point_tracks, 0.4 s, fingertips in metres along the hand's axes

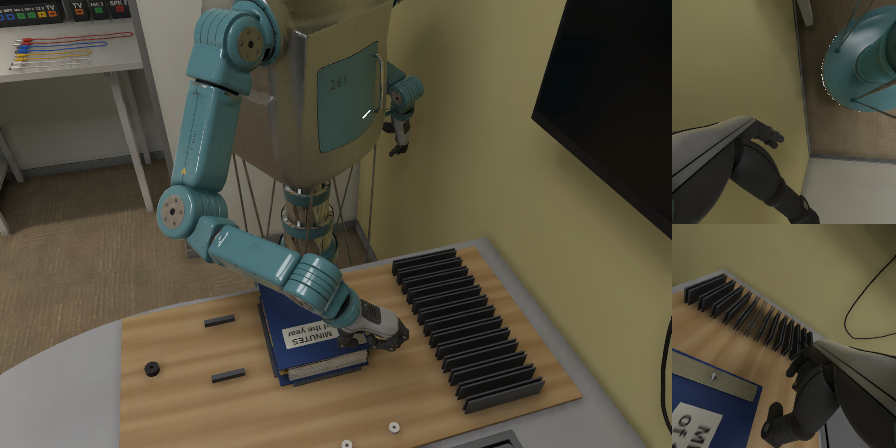R 60 217 895, -5 71 71, 100 3 5, 27, tips 17 18 107, 16 76 108, 6 43 75. L 136 -255 1522, -54 3 84, -64 -67 -39, 96, tips 15 12 123, 21 -106 124, 4 -106 125. Base. Camera 1592, 2 -75 -66
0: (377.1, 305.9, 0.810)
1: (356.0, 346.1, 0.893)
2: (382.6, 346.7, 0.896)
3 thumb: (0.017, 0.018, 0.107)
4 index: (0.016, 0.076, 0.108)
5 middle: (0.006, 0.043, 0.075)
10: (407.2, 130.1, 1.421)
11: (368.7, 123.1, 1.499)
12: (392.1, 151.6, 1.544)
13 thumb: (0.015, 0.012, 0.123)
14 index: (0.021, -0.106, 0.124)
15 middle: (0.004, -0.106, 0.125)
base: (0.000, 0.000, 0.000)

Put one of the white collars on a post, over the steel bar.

0: (394.9, 357.3, 0.780)
1: (374.4, 392.7, 0.865)
2: (398.2, 398.5, 0.860)
3 thumb: (0.017, 0.023, 0.106)
4 index: (0.017, 0.070, 0.108)
5 middle: (0.006, 0.043, 0.074)
10: (407.1, 130.0, 1.421)
11: (368.7, 123.1, 1.500)
12: (392.1, 151.6, 1.544)
